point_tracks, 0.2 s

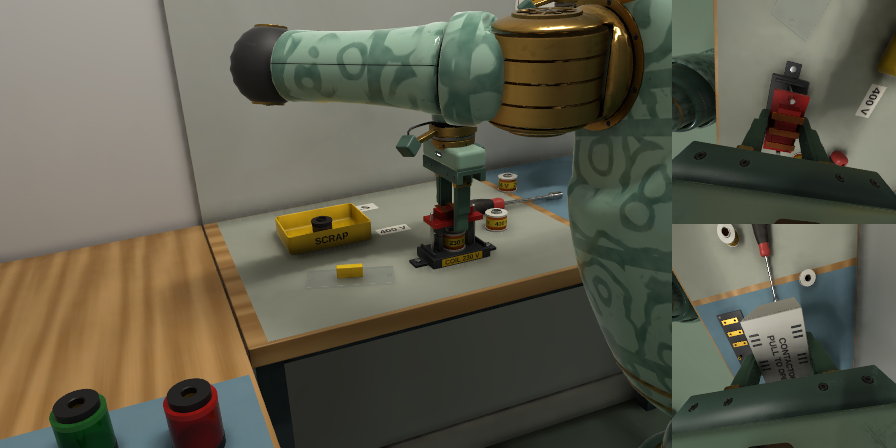R 424 -261 1097, 7 93 36, -32 -32 89, 54. L 182 -9 937, 7 93 37, -32 -33 89, 40. Base. Camera 1220, -8 -92 -37
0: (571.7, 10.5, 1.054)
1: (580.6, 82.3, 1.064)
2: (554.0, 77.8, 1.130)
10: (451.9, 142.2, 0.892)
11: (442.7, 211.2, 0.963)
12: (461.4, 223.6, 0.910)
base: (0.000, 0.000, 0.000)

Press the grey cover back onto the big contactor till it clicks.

0: (571.8, 10.6, 1.054)
1: (578.8, 82.0, 1.069)
2: (555.9, 78.1, 1.126)
10: (452.1, 142.2, 0.892)
11: (443.7, 211.6, 0.961)
12: (460.8, 223.0, 0.912)
